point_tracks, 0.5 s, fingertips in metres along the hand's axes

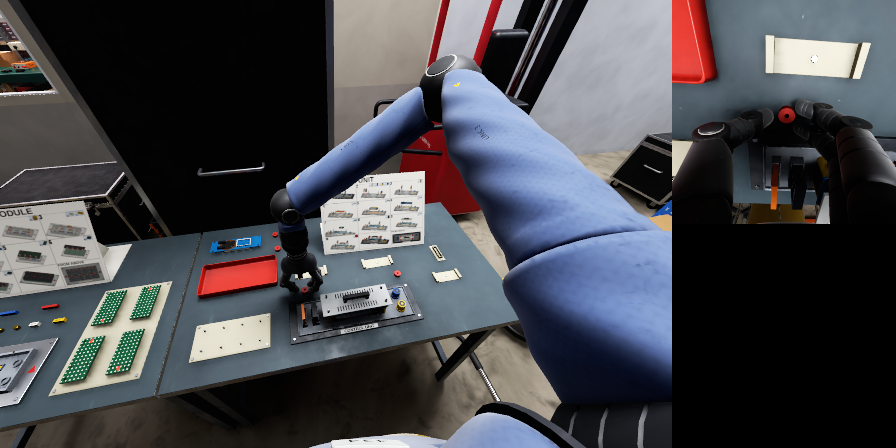R -114 219 857, 1 73 69, 98 -14 13, 27, tips 0 -26 176, 15 24 179, -15 24 178. Base. Head -12 43. Camera 778, 0 -73 -69
0: (298.5, 265.0, 0.774)
1: (295.5, 287.2, 0.853)
2: (309.0, 284.9, 0.860)
3 thumb: (0.000, -0.026, 0.176)
4 index: (0.015, 0.024, 0.179)
5 middle: (-0.015, 0.024, 0.178)
base: (0.000, 0.000, 0.000)
head: (-0.202, 0.750)

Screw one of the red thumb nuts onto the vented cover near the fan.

0: (299.0, 267.1, 0.781)
1: (297.0, 288.6, 0.861)
2: (308.4, 286.7, 0.866)
3 thumb: (0.000, -0.021, 0.176)
4 index: (0.015, 0.018, 0.178)
5 middle: (-0.015, 0.019, 0.178)
head: (-0.204, 0.750)
